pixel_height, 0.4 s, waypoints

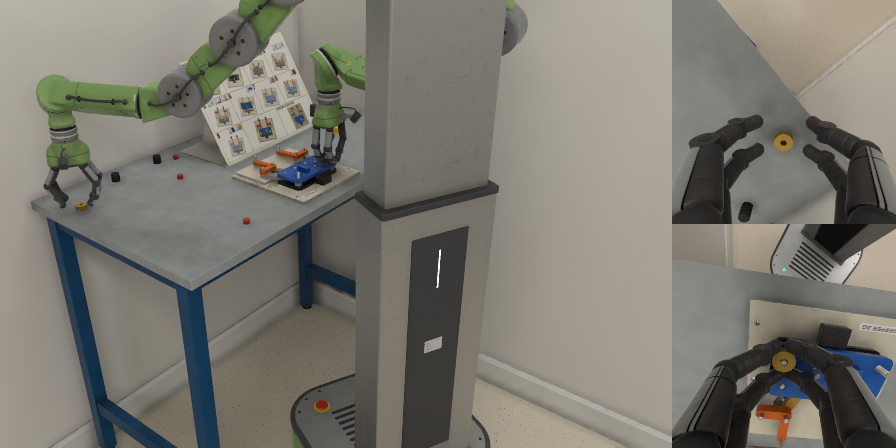R -21 722 1694, 0 100 0, -49 0 -87, 2, tips 19 -9 147, 18 9 147, -18 8 147, -18 -7 147. L -615 735 1481, 0 100 0, -98 0 -18, 47, tips 18 32 146, 18 -31 147, -18 -31 146, -18 31 146. Base. Camera 776, 0 48 88, 100 1 0

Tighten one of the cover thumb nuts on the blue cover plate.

R328155054500599501498t500523487i500469481m500468480r500529481 L077197041500500500499t500500500i500499500m500500500r500500500 B500500500
